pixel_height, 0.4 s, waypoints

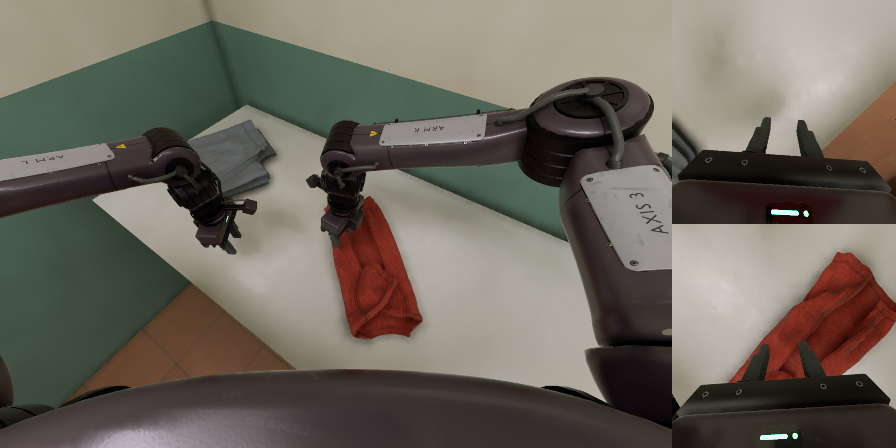R 15 557 358, -1 100 1, 56 0 83, 42. L -260 556 337, 2 100 4, -6 4 -100, 37. Base. Head 0 54. Camera 638, 0 82 58, 100 0 0

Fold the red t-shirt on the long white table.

R357213085502468503505 L266222089500490496505 B500500500 E500499
